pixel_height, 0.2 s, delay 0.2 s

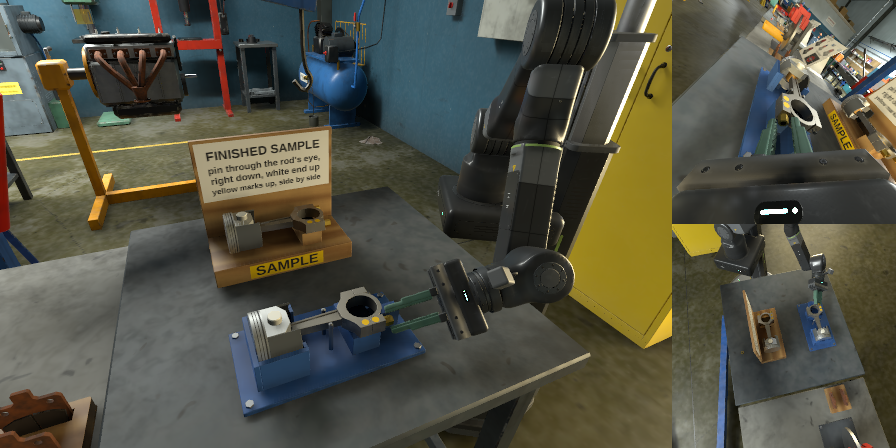R 95 410 398, -95 30 -12, -29 -62 73, 20. Base. Camera 465, 0 52 85, 100 -1 0

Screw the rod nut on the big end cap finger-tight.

R395317055536500515489 B500500500
